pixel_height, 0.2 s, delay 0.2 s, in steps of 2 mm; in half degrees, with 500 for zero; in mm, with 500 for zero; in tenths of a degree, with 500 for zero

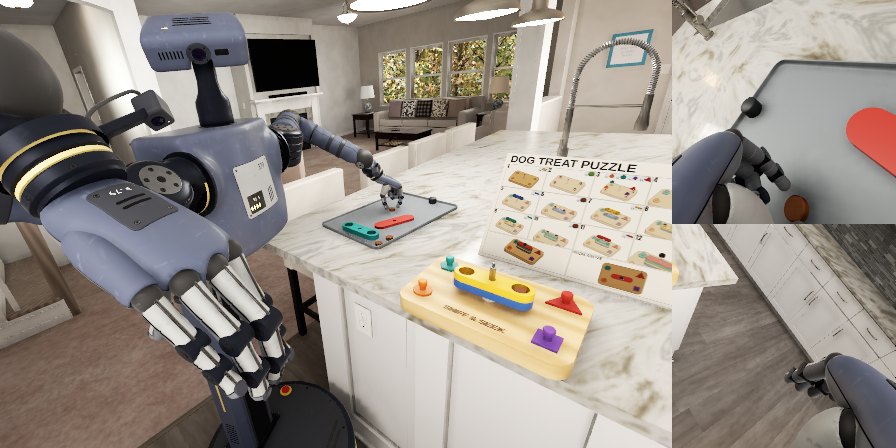R -114 176 196, 0 100 0, 94 0 -34, 96, tips 15 -12 123, 21 106 124, 4 106 125, -13 107 122, -28 104 102. L 183 467 1204, -1 100 0, -99 -1 -17, 17, tips 15 -24 124, 15 -69 126, 6 -43 74, -10 -41 66, -22 -39 59. Base. Camera 1409, -4 40 92, 100 9 0

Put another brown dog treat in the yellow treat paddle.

R212339616 L392206467500500500483t500491501i500509500m500500500r500500500l500500499 B500500500
